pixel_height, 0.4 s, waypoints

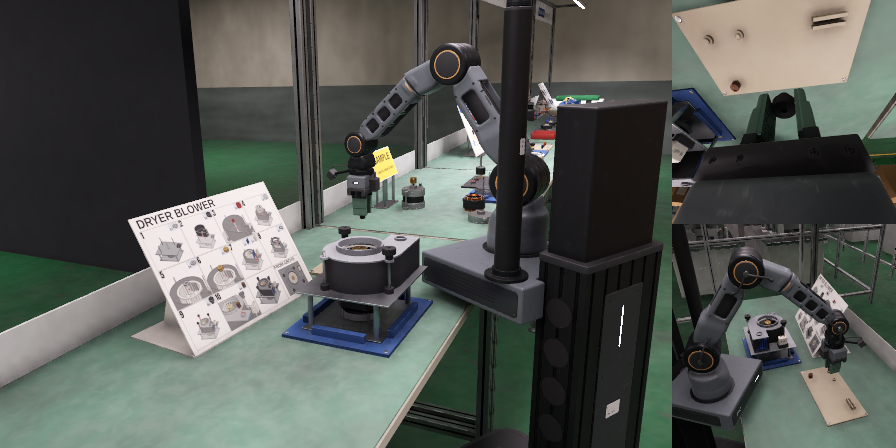R 61 400 1609, -1 100 0, 39 0 92, 26. Base. Camera 550, -1 26 96, 100 3 0

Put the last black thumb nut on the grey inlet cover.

R355202192500419499474 B500500500
